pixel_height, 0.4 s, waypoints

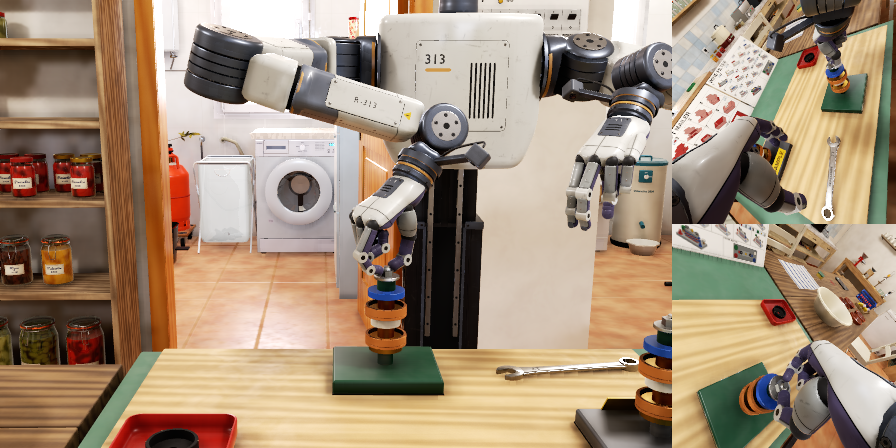R 69 263 939, 0 100 -1, -84 0 -55, 5, tips 15 33 106, 18 61 109, 6 45 63, -10 42 56, -22 42 51. L 361 179 958, 0 100 0, 69 0 72, 77, tips 15 -1 124, 24 -93 126, 6 -93 126, -10 -41 66, -21 -39 59. Base. Camera 423, 0 20 98, 100 0 0

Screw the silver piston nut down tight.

R384274160501511500495t507522486i505478485m500499501r500500500l501499500 L593214243500499500501t500501500i500499500m500500500r500500500l500501499 B500500500
